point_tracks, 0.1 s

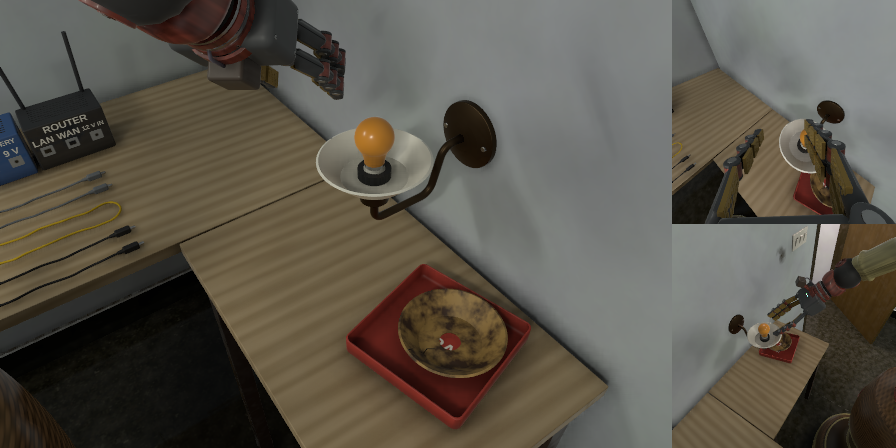R -39 -161 583, 29 0 96, 95 7 -29, 66. Camera 662, -5 -73 -68
0: (249.9, 37.5, 0.468)
1: (262.7, 74.5, 0.595)
2: (336.8, 73.5, 0.570)

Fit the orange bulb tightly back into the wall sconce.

done
